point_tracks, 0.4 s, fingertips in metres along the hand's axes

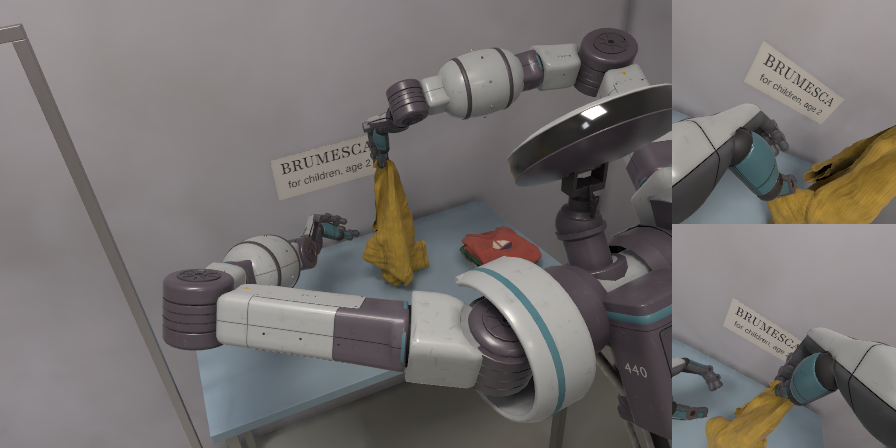R 119 -171 1428, 7 75 66, -31 -61 73, 0, tips 23 51 154, 31 66 156, 6 60 154. L 30 13 1515, 82 2 57, 52 40 -76, 45, tips 21 -25 153, 30 -91 154, 6 -91 155. Base. Camera 1030, -13 -84 -53
0: (379.1, 119.3, 1.349)
1: (381.4, 160.8, 1.421)
2: (378.6, 156.8, 1.436)
3 thumb: (0.023, 0.051, 0.154)
4 index: (0.031, 0.066, 0.156)
5 middle: (0.006, 0.060, 0.154)
10: (309.6, 227.3, 1.447)
11: (352.0, 232.5, 1.491)
12: (339.7, 223.2, 1.540)
13 thumb: (0.021, -0.025, 0.153)
14 index: (0.030, -0.091, 0.154)
15 middle: (0.006, -0.091, 0.155)
base: (0.000, 0.000, 0.000)

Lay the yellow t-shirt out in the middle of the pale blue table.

0: (379.4, 119.1, 1.349)
1: (381.6, 160.7, 1.421)
2: (378.8, 156.7, 1.436)
3 thumb: (0.026, 0.085, 0.138)
4 index: (0.028, 0.041, 0.144)
5 middle: (0.007, 0.051, 0.148)
10: (313.5, 225.6, 1.452)
11: (354.8, 230.0, 1.502)
12: (341.3, 221.5, 1.549)
13 thumb: (0.022, -0.025, 0.153)
15 middle: (0.006, -0.090, 0.154)
